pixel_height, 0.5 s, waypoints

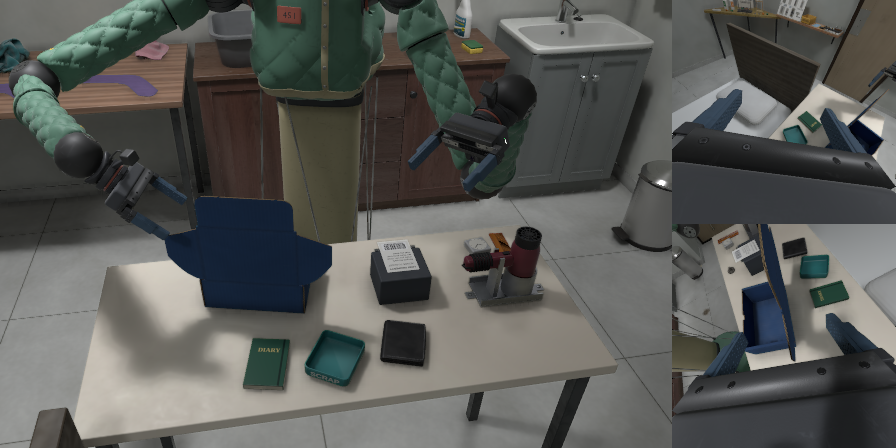R -334 703 977, 77 64 -5, -8 2 -100, 110. L 183 526 861, -67 36 -65, -66 11 74, 110. Base. Camera 964, 0 60 80, 100 0 0

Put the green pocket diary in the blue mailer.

R170214261 L329233335497563469500 B500500500
